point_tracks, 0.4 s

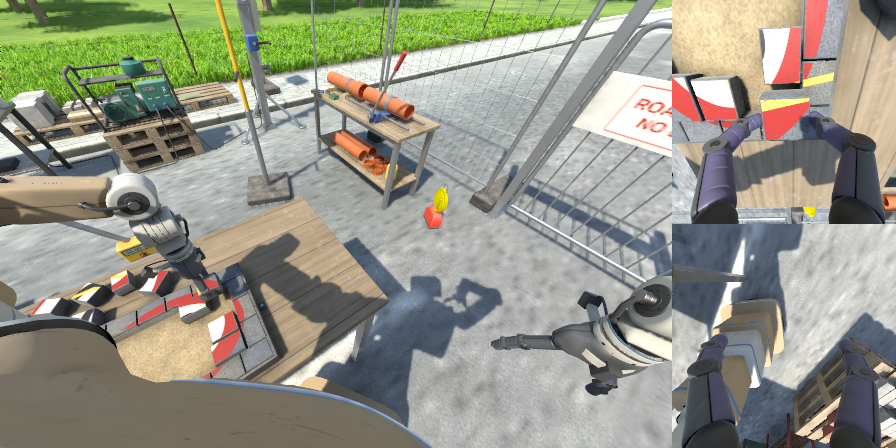R 380 258 411, 0 68 73, 88 35 -32, 126, tips 0 -74 146, 0 74 147. L -355 165 622, 0 68 73, -55 -61 57, 49, tips 0 35 146, 0 -30 147. Base. Camera 1484, 0 -68 -73
0: (600.1, 346.2, 0.323)
1: (498.8, 343.8, 0.435)
2: (593.5, 388.0, 0.388)
3: (0.000, -0.074, 0.146)
4: (0.000, 0.074, 0.147)
10: (185.2, 258.1, 0.534)
11: (203.8, 273.5, 0.642)
12: (209.4, 292.5, 0.603)
13: (0.000, 0.035, 0.146)
14: (0.000, -0.030, 0.147)
base: (0.000, 0.000, 0.000)

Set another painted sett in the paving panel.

0: (600.2, 346.2, 0.323)
1: (498.9, 343.8, 0.435)
2: (593.5, 387.9, 0.388)
10: (186.6, 259.3, 0.536)
11: (205.4, 276.4, 0.640)
12: (209.9, 291.1, 0.609)
13: (0.000, 0.024, 0.144)
14: (0.000, -0.014, 0.143)
